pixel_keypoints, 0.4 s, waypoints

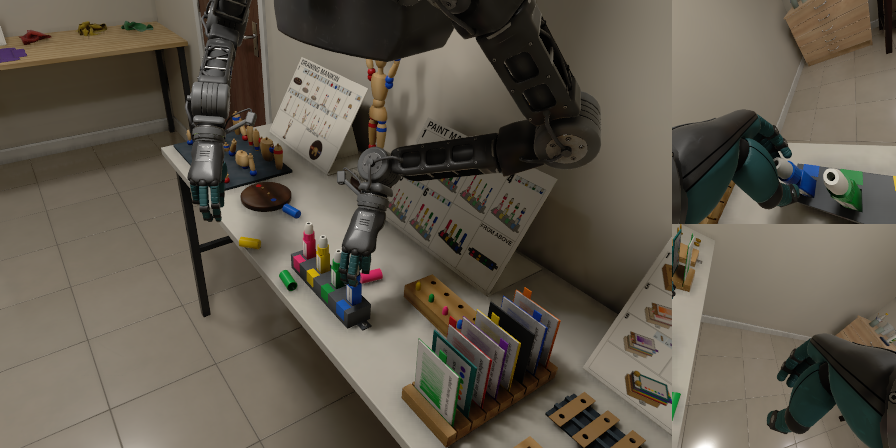R -248 -32 1080, -1 84 55, -5 55 -84, 40, tips 15 19 125, 23 74 125, 6 75 125, -10 40 66. L 38 100 1071, -1 84 55, 33 -51 79, 34, tips 15 -23 124, 24 -71 125, 6 -71 125, -10 -40 66. Base. Camera 1585, 1 -84 -54

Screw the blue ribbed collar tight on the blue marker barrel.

R374398500385464502377488497t500500500i500500500r500500500 L518498500509559499525582499t500500500i500499500m500501500r500499500 B500500500
